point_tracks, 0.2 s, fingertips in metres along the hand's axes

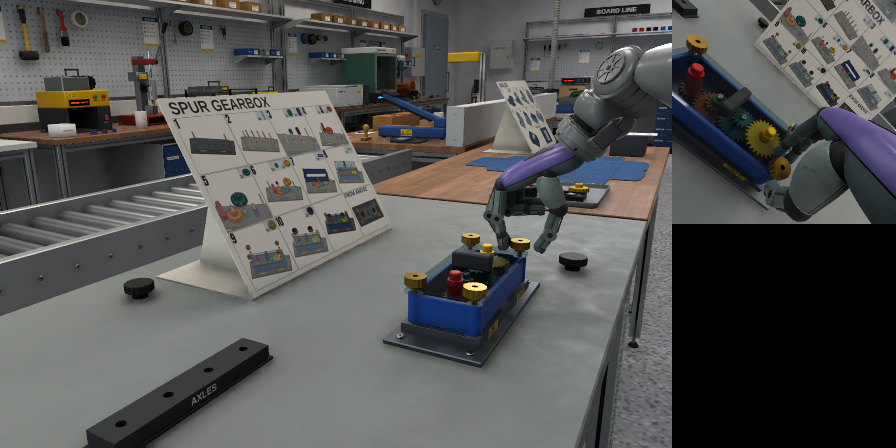R 247 22 740, 3 97 25, -87 -9 48, 30, tips 15 25 122, 24 69 123, 6 70 123, -9 31 78, -18 32 70. Base. Camera 1137, -2 -97 -25
0: (525.7, 149.4, 0.709)
1: (540.5, 241.8, 0.728)
2: (502.0, 237.8, 0.751)
3 thumb: (0.015, 0.025, 0.122)
4 index: (0.024, 0.069, 0.123)
5 middle: (0.006, 0.070, 0.123)
6 ring: (-0.009, 0.031, 0.078)
7 little: (-0.018, 0.032, 0.070)
base: (0.000, 0.000, 0.000)

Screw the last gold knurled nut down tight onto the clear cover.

0: (526.3, 148.2, 0.711)
1: (538.7, 238.4, 0.740)
2: (501.4, 238.6, 0.742)
5 middle: (0.006, 0.069, 0.123)
7 little: (-0.018, 0.033, 0.070)
